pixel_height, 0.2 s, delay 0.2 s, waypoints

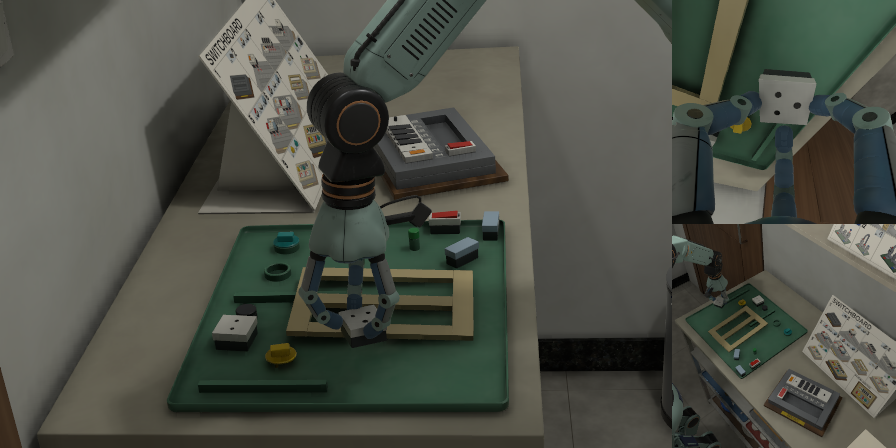R -46 683 1124, -7 100 -4, -14 -5 -99, 38, tips 0 -31 147, 25 20 147, -16 9 142. Base. Camera 770, -4 45 89, 100 9 0

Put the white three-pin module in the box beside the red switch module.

R371255108501536498485t500510496i492486496m500500500 B500500500
